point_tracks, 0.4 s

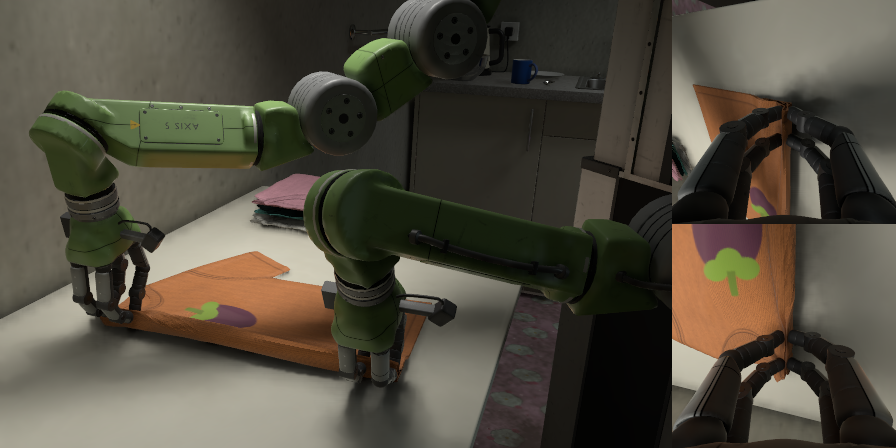R -290 110 853, 2 85 53, -33 50 -80, 1, tips 18 -6 146, 18 11 146, -18 9 147, -18 -6 147. L 48 164 750, 12 69 72, -30 71 -63, 0, tips 18 9 146, 18 -7 147, -18 -7 147, -18 10 146. Base. Camera 426, 2 -94 -33
0: (99.6, 229.3, 0.789)
1: (123.6, 300.0, 0.861)
2: (114.2, 309.5, 0.844)
3: (0.018, -0.006, 0.146)
4: (0.018, 0.011, 0.146)
5: (-0.018, 0.009, 0.147)
6: (-0.018, -0.006, 0.147)
10: (367.4, 300.6, 0.664)
11: (373.4, 368.7, 0.744)
12: (377.8, 354.3, 0.757)
13: (0.018, 0.009, 0.146)
14: (0.018, -0.007, 0.147)
15: (-0.018, -0.007, 0.147)
16: (-0.018, 0.010, 0.146)
base: (0.000, 0.000, 0.000)

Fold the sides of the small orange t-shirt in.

0: (92.8, 242.1, 0.784)
1: (118.6, 312.9, 0.855)
2: (109.7, 322.3, 0.838)
3: (0.018, 0.025, 0.126)
4: (0.018, -0.031, 0.117)
5: (-0.018, -0.033, 0.115)
6: (-0.018, 0.035, 0.115)
10: (363.8, 307.4, 0.659)
11: (371.3, 376.0, 0.738)
12: (375.5, 361.3, 0.751)
13: (0.018, -0.021, 0.127)
14: (0.018, 0.034, 0.115)
15: (-0.018, 0.036, 0.114)
16: (-0.018, -0.033, 0.115)
